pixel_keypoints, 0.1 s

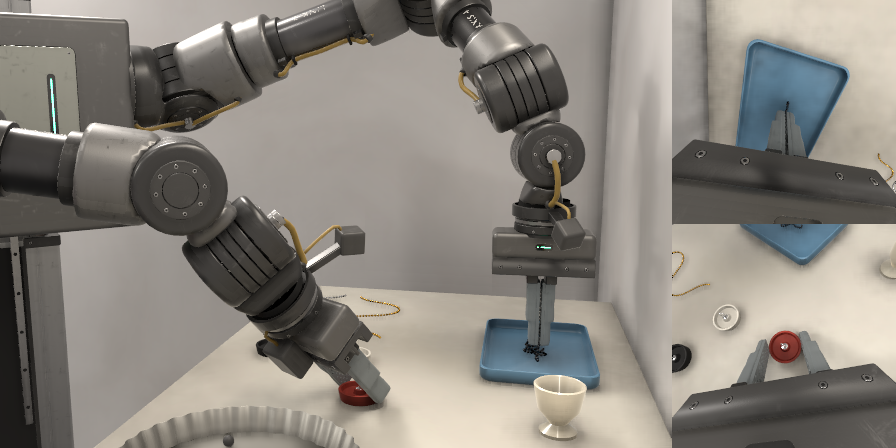R 23 160 729, 51 66 55, 65 12 -75, 44. L 236 127 830, 1 99 16, -98 -3 21, 1. Camera 298, -1 -99 -17

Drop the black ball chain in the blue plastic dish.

R458628500503719498541744503 L703515500693665499708666500
